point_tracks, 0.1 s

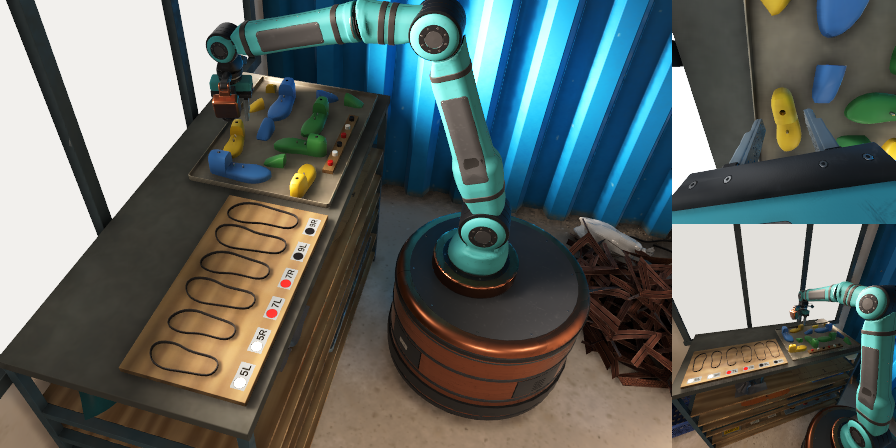R -287 -309 1675, -1 72 70, 100 2 -1, 55. Camera 1025, 1 -72 -70
0: (229.7, 78.0, 1.592)
1: (221.7, 115.0, 1.676)
2: (247.8, 115.5, 1.675)

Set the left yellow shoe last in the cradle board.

0: (230.0, 80.5, 1.596)
1: (222.0, 117.3, 1.681)
2: (248.0, 117.9, 1.679)
